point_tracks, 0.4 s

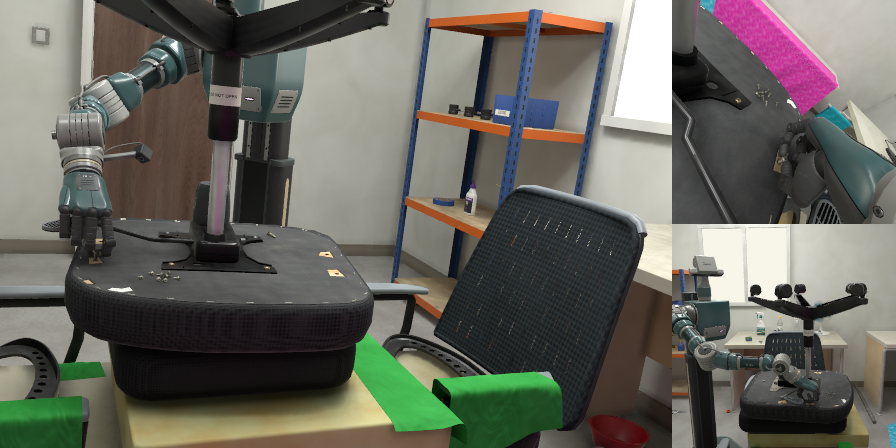R -388 55 1097, -8 99 12, 44 15 -88, 0, tips 12 37 106, 24 54 108, 6 44 73, -10 41 66, -21 40 60. Camera 1144, 11 -97 -21
0: (96.1, 183.0, 1.082)
1: (92.4, 256.3, 1.106)
2: (94.0, 258.7, 1.088)
3: (0.012, 0.037, 0.106)
4: (0.024, 0.054, 0.108)
5: (0.006, 0.044, 0.073)
6: (-0.010, 0.041, 0.066)
7: (-0.021, 0.040, 0.060)

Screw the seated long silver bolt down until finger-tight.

0: (96.4, 183.1, 1.082)
1: (92.6, 256.4, 1.105)
2: (94.3, 258.8, 1.088)
3: (0.018, 0.039, 0.104)
4: (0.020, 0.051, 0.106)
